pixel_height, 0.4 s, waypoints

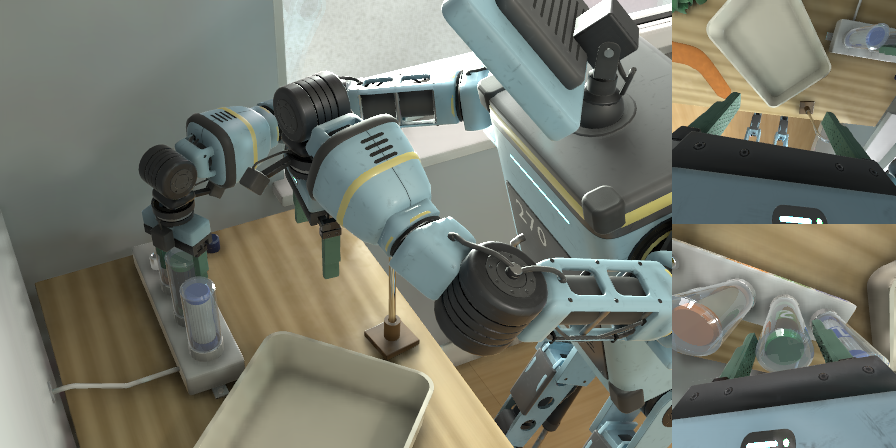R -277 1042 1152, 0 100 0, 82 0 -57, 73. L -37 775 912, 0 100 0, -33 0 95, 110. Base. Camera 1201, -1 63 77, 100 1 0

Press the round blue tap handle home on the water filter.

R180242213500493500500 L315239426 B500500500
